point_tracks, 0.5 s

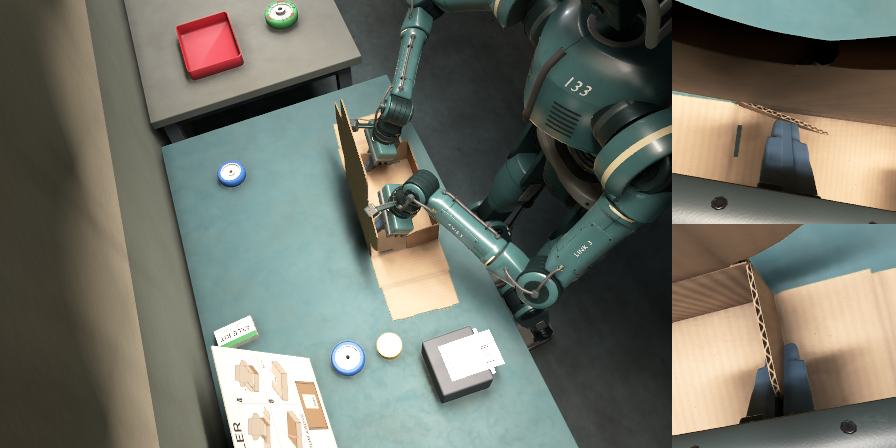R 82 -152 1536, -29 53 79, -21 -84 49, 3. L 95 8 1386, -38 39 84, -16 -92 36, 0. Base. Camera 1290, -10 -48 -87
0: (382.7, 134.7, 1.441)
1: (367.3, 168.2, 1.530)
2: (365.2, 161.3, 1.542)
10: (399.5, 205.1, 1.285)
11: (374.6, 222.5, 1.389)
12: (376.2, 230.3, 1.382)
base: (0.000, 0.000, 0.000)

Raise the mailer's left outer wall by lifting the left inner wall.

0: (383.3, 137.7, 1.453)
1: (368.5, 171.1, 1.542)
2: (366.2, 163.8, 1.554)
10: (411.1, 209.9, 1.208)
11: (396.6, 235.3, 1.314)
12: (399.2, 243.5, 1.303)
